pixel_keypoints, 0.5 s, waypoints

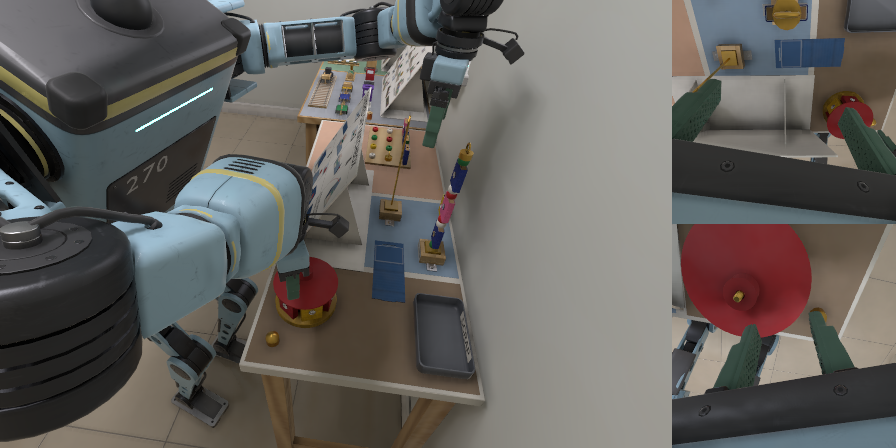R -83 102 614, -4 73 68, 31 66 -69, 46. L 180 -179 617, -5 73 68, -37 62 -70, 110. Base. Camera 614, 5 -73 -68

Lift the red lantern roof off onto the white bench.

R466471526465527523470566523 L617246499 B500500500
